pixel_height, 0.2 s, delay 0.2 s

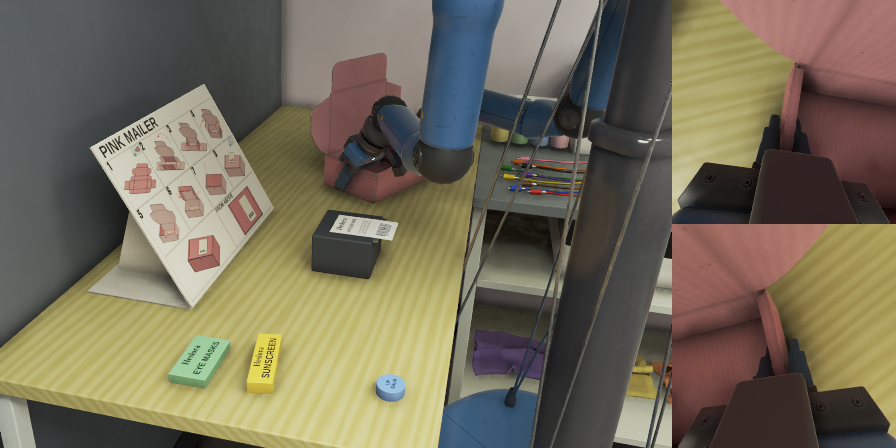R 188 591 1639, -37 85 37, 71 0 71, 15. L 41 592 1467, -39 85 35, 66 0 75, 14. Base. Camera 617, 1 43 90, 100 -3 0

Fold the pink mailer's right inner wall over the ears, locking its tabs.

R404163025501498500492 L348189026501498501495 B500500500
